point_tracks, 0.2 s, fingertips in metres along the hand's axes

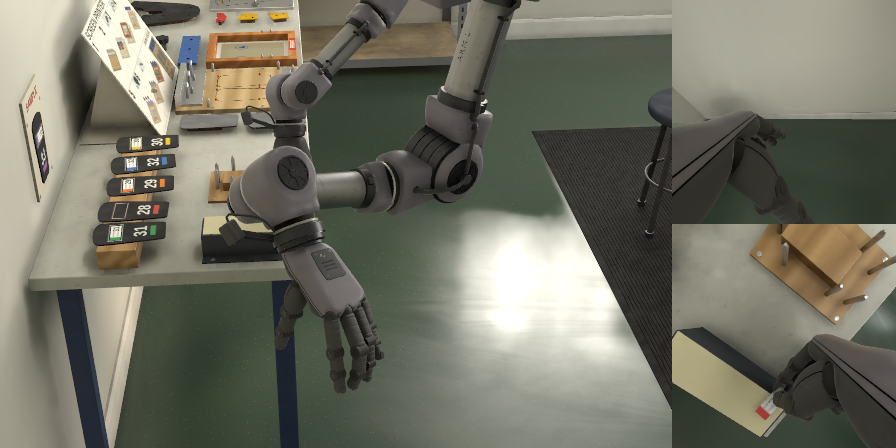R -99 -31 1963, 5 87 -48, -1 48 88, 0, tips 15 41 124, 21 52 125, 5 51 125, -11 40 62, -27 38 56. L -28 165 1242, -11 93 36, -70 -33 64, 96, tips 15 12 123, 26 -105 124, 5 -106 125, -16 -106 122, -40 -102 103. Base. Camera 1040, -1 -86 -52
0: (281.8, 153.9, 2.021)
1: (283.4, 204.0, 1.954)
2: (283.7, 209.2, 1.971)
3 thumb: (0.015, 0.041, 0.124)
4 index: (0.021, 0.052, 0.125)
5 middle: (0.005, 0.051, 0.125)
6 ring: (-0.011, 0.040, 0.062)
7 little: (-0.027, 0.038, 0.056)
10: (322.4, 269.2, 1.198)
11: (280.5, 339.9, 1.279)
12: (345.8, 379.7, 1.205)
13 thumb: (0.015, 0.012, 0.123)
14 index: (0.026, -0.105, 0.124)
15 middle: (0.005, -0.106, 0.125)
16 ring: (-0.016, -0.106, 0.122)
17 little: (-0.040, -0.102, 0.103)
base: (0.000, 0.000, 0.000)

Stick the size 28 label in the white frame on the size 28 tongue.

0: (281.5, 148.0, 2.014)
1: (283.1, 198.1, 1.947)
2: (283.4, 203.3, 1.965)
3 thumb: (0.015, 0.046, 0.123)
4 index: (0.021, 0.049, 0.123)
5 middle: (0.005, 0.049, 0.124)
6 ring: (-0.011, 0.040, 0.059)
7 little: (-0.027, 0.038, 0.055)
10: (322.4, 269.2, 1.198)
11: (280.5, 339.9, 1.279)
12: (345.9, 379.6, 1.205)
